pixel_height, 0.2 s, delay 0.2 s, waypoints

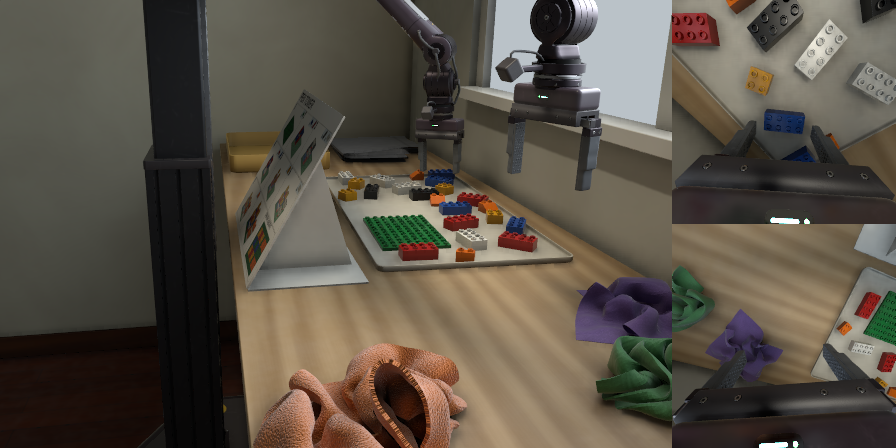R 298 199 909, 0 100 0, -54 0 84, 110. L 260 342 1614, 4 100 -3, -84 5 55, 78. Base. Camera 394, 0 29 96, 100 -1 0

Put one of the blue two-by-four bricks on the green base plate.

R546172195500501500500 L438175030500500500500 B500500500
